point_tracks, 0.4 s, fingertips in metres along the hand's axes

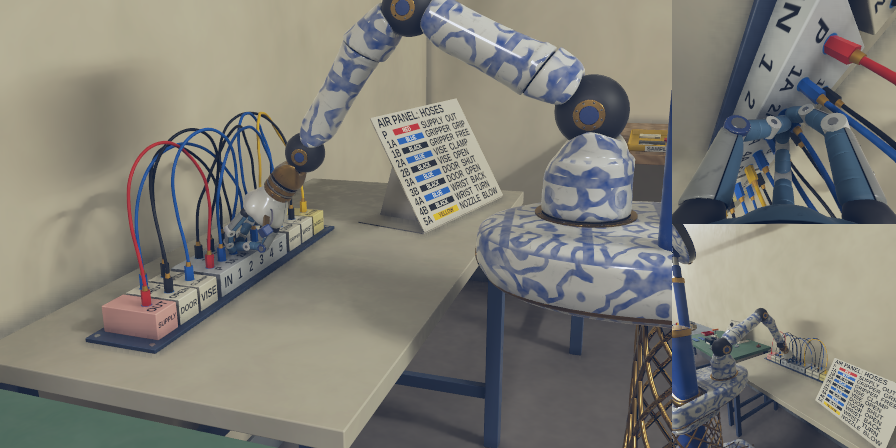R -195 46 1535, -55 71 44, -74 -66 14, 0, tips 0 0 138, 11 4 145, -11 4 145. Base. Camera 530, -3 -96 -27
0: (267.8, 202.6, 1.482)
1: (240.6, 249.5, 1.534)
2: (233.2, 242.7, 1.536)
3 thumb: (0.000, 0.000, 0.138)
4 index: (0.011, 0.004, 0.145)
5 middle: (-0.011, 0.004, 0.145)
base: (0.000, 0.000, 0.000)

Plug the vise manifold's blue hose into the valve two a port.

0: (267.8, 207.1, 1.485)
1: (245.1, 257.7, 1.534)
2: (230.4, 244.6, 1.540)
3 thumb: (0.000, 0.010, 0.131)
4 index: (-0.018, -0.011, 0.120)
5 middle: (0.018, -0.011, 0.120)
